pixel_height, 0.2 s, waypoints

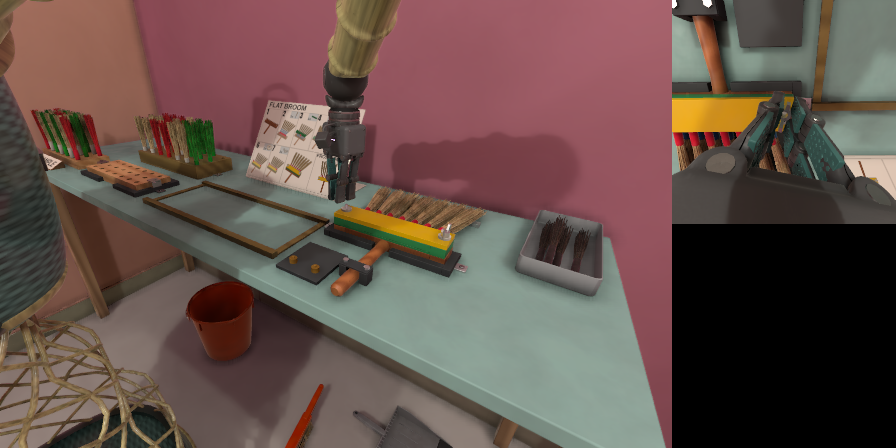R 18 247 651, 0 100 -1, -63 1 78, 12. Base. Camera 355, 1 45 89, 100 -2 0

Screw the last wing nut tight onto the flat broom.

R345191103501458500489 B500500500
